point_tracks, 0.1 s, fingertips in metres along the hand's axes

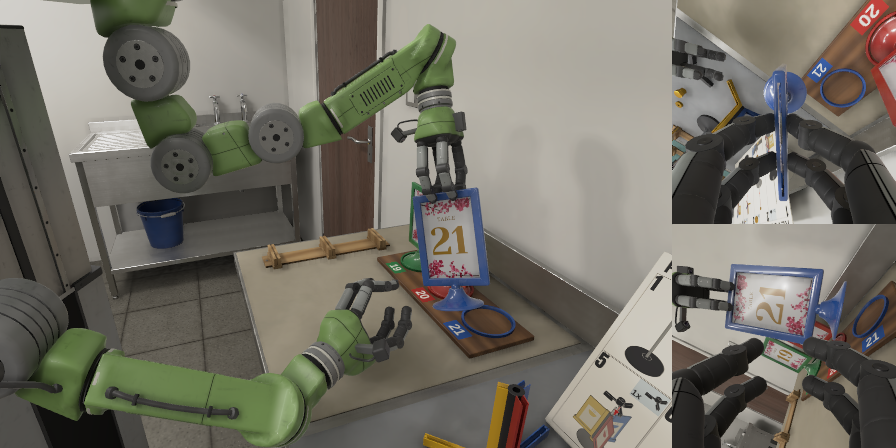R 87 123 675, 64 -42 64, 43 89 15, 31, tips 19 -24 146, 18 24 147, -18 24 146, -18 -24 146. L 194 -54 746, 11 99 0, 62 -7 79, 3, tips 19 6 146, 18 -12 147, -18 -10 146, -18 8 146. Base. Camera 541, -2 -92 -40
0: (341.5, 344.6, 0.599)
1: (382.3, 285.4, 0.671)
2: (395.4, 313.0, 0.679)
3 thumb: (0.019, -0.024, 0.146)
4 index: (0.018, 0.024, 0.147)
5 middle: (-0.018, 0.024, 0.146)
6 ring: (-0.018, -0.024, 0.146)
10: (436.6, 125.7, 0.746)
11: (446.8, 192.7, 0.755)
12: (441.6, 192.8, 0.737)
13 thumb: (0.019, 0.006, 0.146)
14 index: (0.018, -0.012, 0.147)
15 middle: (-0.018, -0.010, 0.146)
16 ring: (-0.018, 0.008, 0.146)
base: (0.000, 0.000, 0.000)

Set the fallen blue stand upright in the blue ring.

0: (342.1, 345.5, 0.599)
1: (382.6, 285.8, 0.671)
2: (395.9, 313.5, 0.680)
5 middle: (-0.018, 0.024, 0.147)
6 ring: (-0.018, -0.025, 0.147)
10: (446.3, 131.3, 0.733)
11: (452.9, 199.6, 0.750)
12: (447.3, 200.5, 0.736)
13 thumb: (0.019, -0.018, 0.131)
14 index: (0.018, 0.024, 0.124)
15 middle: (-0.018, 0.023, 0.126)
16 ring: (-0.018, -0.023, 0.127)
